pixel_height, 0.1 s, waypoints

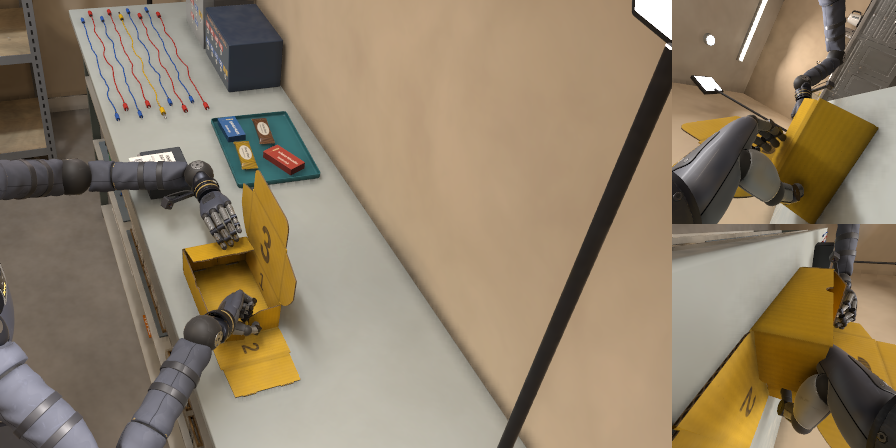R -46 1232 1125, 74 59 31, -39 0 92, 0, tips 12 35 107, 20 49 107, 7 45 58, -10 43 56, -22 42 50. L -134 1186 1325, 56 59 -59, 4 69 72, 66, tips 15 -8 125, 21 -90 125, 4 -87 125, -12 -87 122, -28 -88 110. Base. Camera 1260, 7 64 77, 99 -10 0

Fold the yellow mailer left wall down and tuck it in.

R257328011499500501500t508519489i504487489m499500504r500500500l501499501 L229245068507496504479t501483499i500512500m500506499r500502500l500501500 B500500500
